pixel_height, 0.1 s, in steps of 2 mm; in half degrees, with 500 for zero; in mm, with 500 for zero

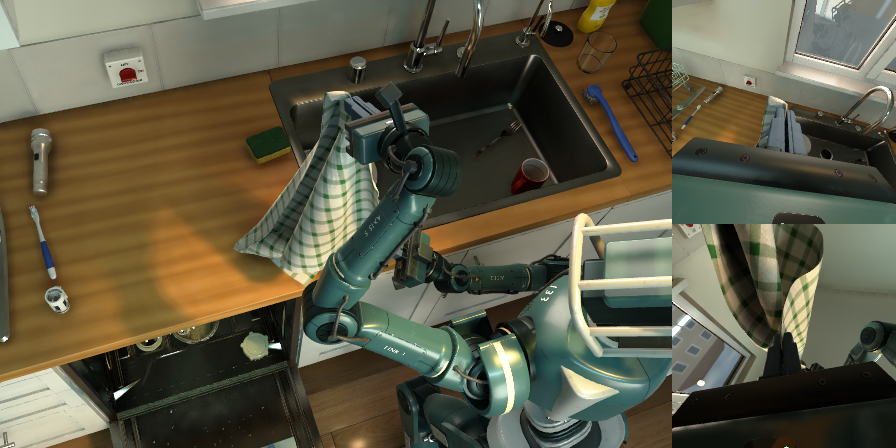R 187 1139 601, -85 -50 16, -18 0 -98, 2. L 100 772 631, -42 41 81, 90 5 44, 2. Camera 2241, 8 87 48, 100 -9 0

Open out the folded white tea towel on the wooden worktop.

R375237551501501500498 L353105735501499499498
